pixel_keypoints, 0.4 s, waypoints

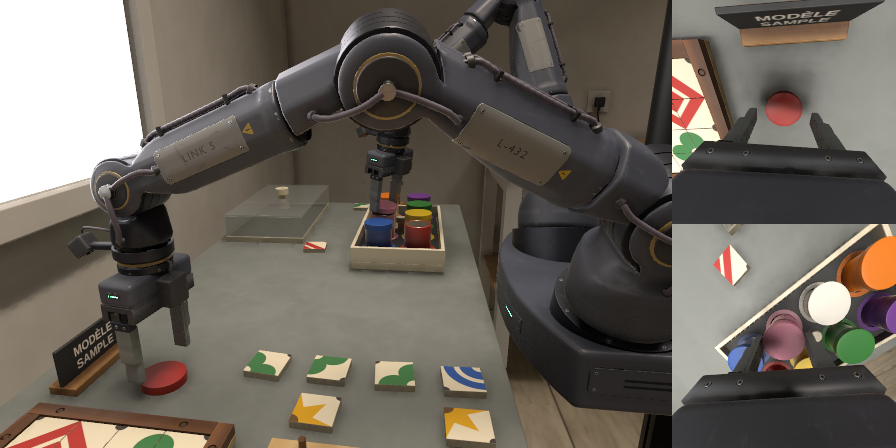R 107 -47 1026, -9 92 39, 67 -23 70, 59. L -227 167 593, 3 96 29, 32 -28 90, 77. Base. Camera 366, -3 -96 -29

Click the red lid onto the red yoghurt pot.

R554393502537476505556466500 L313580509 B500500500
